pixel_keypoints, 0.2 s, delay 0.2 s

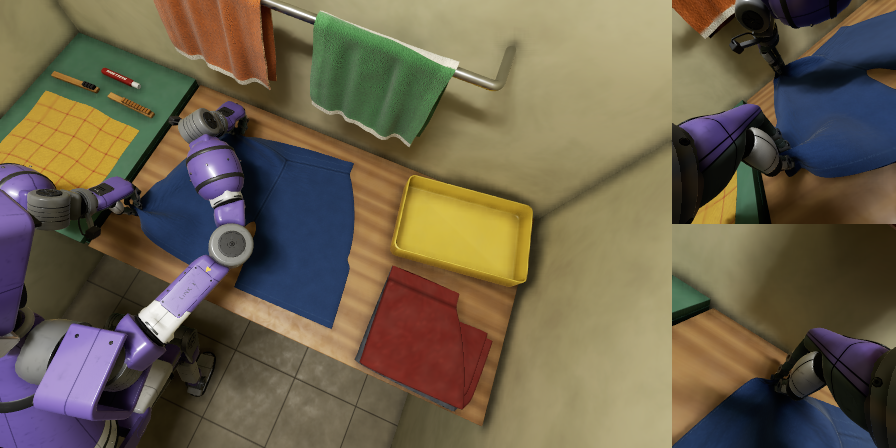R -298 -279 1054, -5 23 97, 41 -88 22, 0, tips 15 37 125, 22 51 126, 2 50 125, -13 47 121. L -521 -44 936, -6 33 94, -47 82 -32, 1, tips 16 -36 125, 22 -51 126, 7 -52 126, -12 -47 122. Base. Camera 987, 5 -33 -94

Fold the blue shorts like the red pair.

R390322475398356480402347479t506541477i496475487m503490494r500500500 L274441459298475465301469462t505460478i496524488m497513493r500500500 B500500500
